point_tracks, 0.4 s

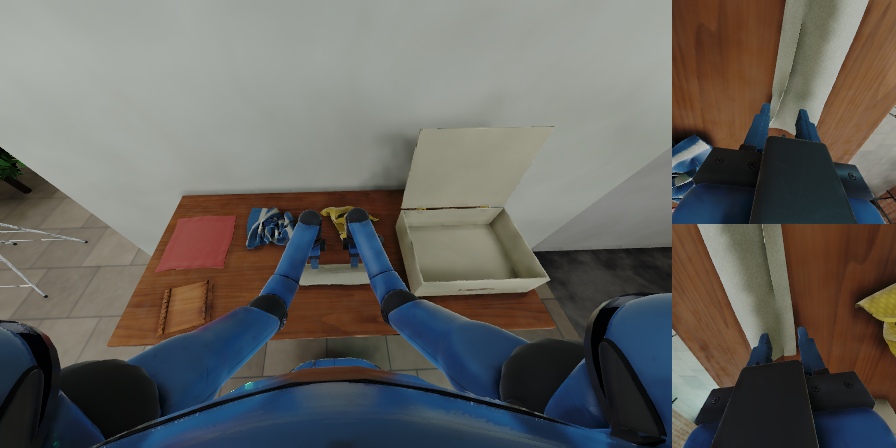R 72 143 908, 0 73 69, -4 -69 73, 39. L -84 150 902, 1 72 69, 4 69 -72, 38. Base. Camera 874, 0 -60 -80
0: (354.4, 238.2, 0.825)
1: (353.4, 264.3, 0.886)
2: (352.0, 252.6, 0.929)
10: (311.8, 240.5, 0.819)
11: (314.0, 266.3, 0.881)
12: (314.4, 254.6, 0.923)
base: (0.000, 0.000, 0.000)

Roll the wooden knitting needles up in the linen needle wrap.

0: (355.0, 250.8, 0.791)
1: (353.8, 275.8, 0.860)
2: (352.2, 259.1, 0.907)
10: (312.3, 252.6, 0.786)
11: (314.5, 277.5, 0.856)
12: (314.8, 260.8, 0.902)
